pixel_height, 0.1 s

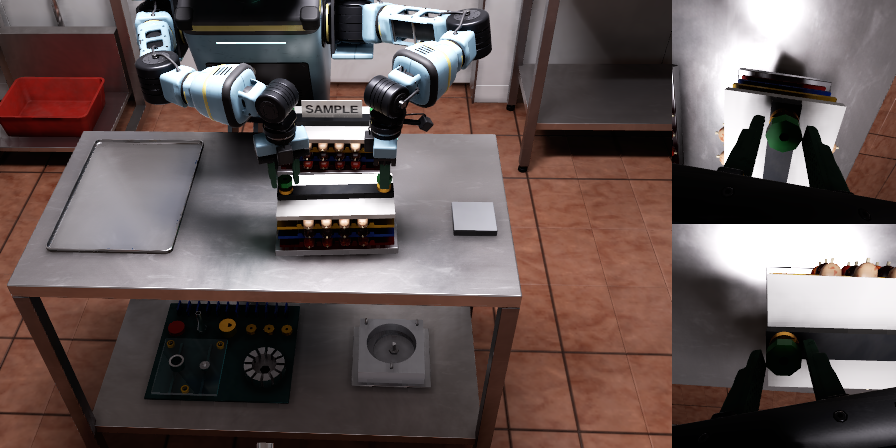R -146 1065 1273, 0 100 1, 97 0 26, 39. L 75 1063 1274, 0 100 -1, -8 -1 -100, 39. Base. Camera 1228, -2 69 73, 100 3 0

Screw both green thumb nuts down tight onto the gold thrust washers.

R284179163500453500500 L384176165500452500500
